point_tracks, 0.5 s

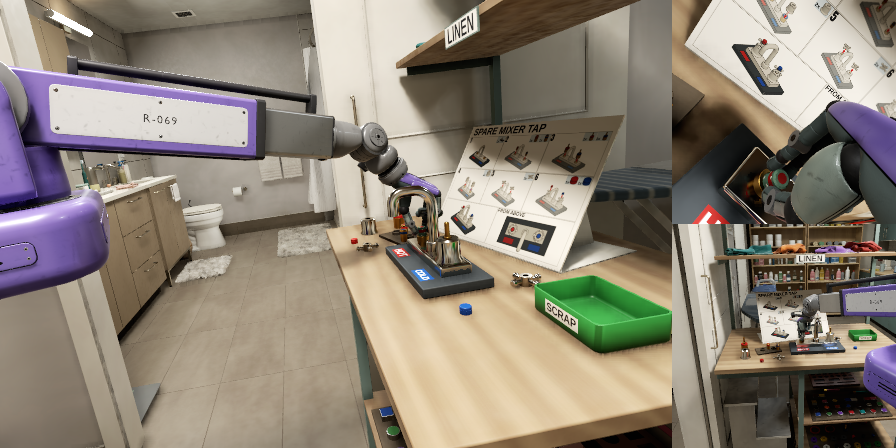R 191 7 899, 13 97 22, 96 -18 22, 13, tips 15 31 122, 24 58 122, 6 61 123, -9 32 78, -18 32 70. Base. Camera 304, -13 -97 -22
0: (416.5, 172.5, 0.873)
1: (414.2, 227.6, 0.895)
2: (427.8, 224.9, 0.902)
3: (0.015, 0.031, 0.122)
4: (0.024, 0.058, 0.122)
5: (0.006, 0.061, 0.123)
6: (-0.009, 0.032, 0.078)
7: (-0.018, 0.032, 0.070)
base: (0.000, 0.000, 0.000)

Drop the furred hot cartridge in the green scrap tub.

0: (414.2, 142.8, 0.858)
1: (414.7, 199.1, 0.882)
2: (423.1, 197.6, 0.887)
3: (0.015, 0.042, 0.119)
4: (0.023, 0.055, 0.121)
5: (0.006, 0.054, 0.121)
6: (-0.008, 0.030, 0.071)
7: (-0.017, 0.031, 0.063)
